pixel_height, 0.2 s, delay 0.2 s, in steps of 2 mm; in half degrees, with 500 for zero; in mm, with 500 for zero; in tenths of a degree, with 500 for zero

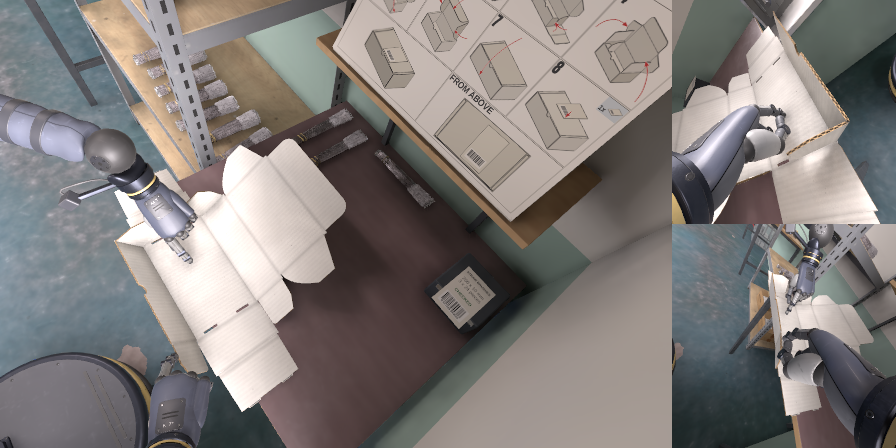R -161 668 22, 0 99 12, -18 -12 98, 0, tips 33 78 94, 29 110 122, 5 40 64, -10 37 59, -22 38 54. L -247 725 337, 2 98 19, -68 -13 72, 0, tips 33 -78 94, 29 -109 122, 5 -40 64, -10 -38 59, -22 -38 55. Base. Camera 1528, 11 88 46, 99 -13 0

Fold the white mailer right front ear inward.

R196407401496515518501t501500500i500500500m500500500r500500500l500500500 L179236390507498506500i497495498m500500500r500500500l500500500 B500500500
